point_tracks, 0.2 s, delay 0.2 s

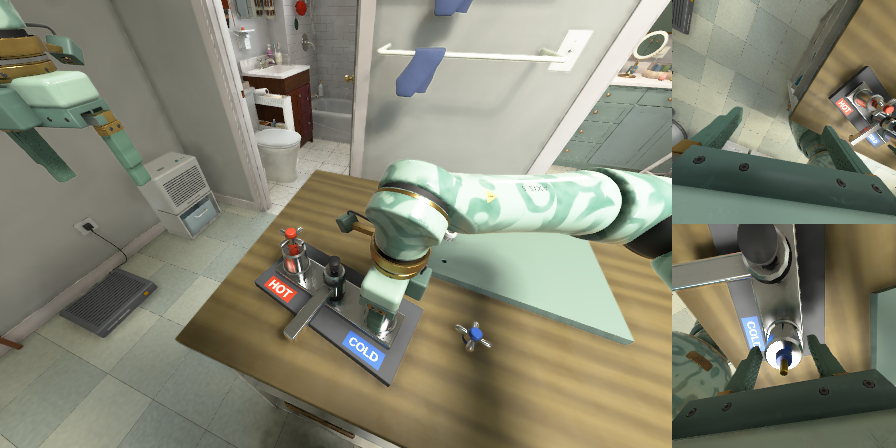R 78 133 369, 1 73 68, 51 -59 62, 64. L -339 -72 322, 0 73 68, 100 6 -6, 110. Base. Camera 441, 0 -73 -69
0: (395.0, 258.4, 0.287)
1: (372.3, 326.1, 0.343)
2: (391.5, 284.3, 0.395)
10: (18.3, 73.7, 0.240)
11: (141.8, 174.6, 0.318)
12: (57.4, 170.7, 0.326)
base: (0.000, 0.000, 0.000)

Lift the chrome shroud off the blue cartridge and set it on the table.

0: (394.5, 260.4, 0.289)
1: (372.0, 327.4, 0.345)
2: (391.2, 285.6, 0.398)
10: (17.9, 73.6, 0.240)
11: (141.7, 174.6, 0.318)
12: (57.2, 170.6, 0.326)
